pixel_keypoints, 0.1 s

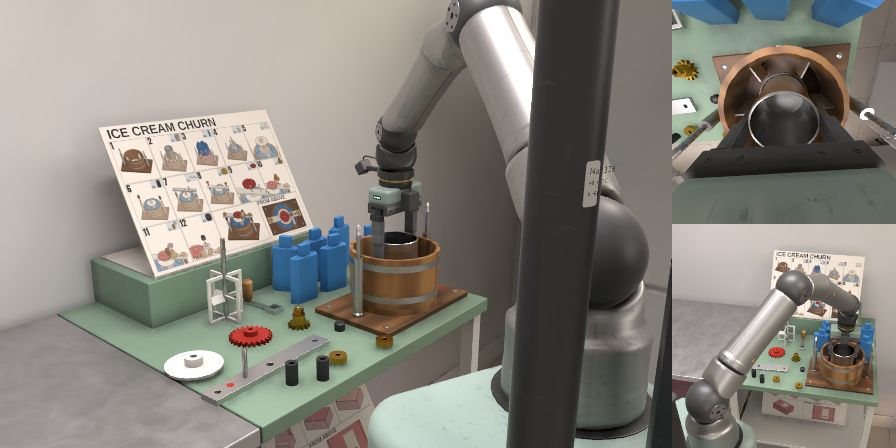R 114 42 1283, 1 96 27, 66 -21 72, 90. Base. Camera 512, -1 -96 -27

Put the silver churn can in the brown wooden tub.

R558441500538542497574520503
